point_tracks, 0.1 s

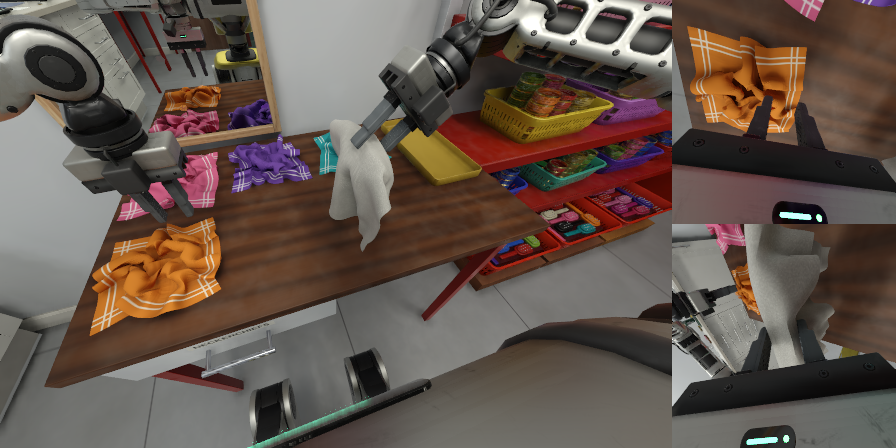R 51 -123 356, -68 62 39, 66 29 69, 35. L -270 -22 373, 0 64 77, 95 -24 20, 31. Base. Head -17 50. Camera 1100, 0 -64 -77
0: (430.9, 80.3, 0.309)
1: (356.6, 136.2, 0.337)
2: (376.0, 154.4, 0.375)
10: (119.6, 144.6, 0.281)
11: (189.2, 206.5, 0.379)
12: (155.9, 213.6, 0.368)
base: (0.000, 0.000, 0.000)
head: (-0.300, 0.876)

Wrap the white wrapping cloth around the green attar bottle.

0: (420.4, 100.6, 0.327)
1: (349.6, 149.7, 0.351)
2: (365.9, 165.9, 0.386)
10: (119.7, 144.6, 0.281)
11: (189.2, 206.5, 0.379)
12: (155.9, 213.6, 0.368)
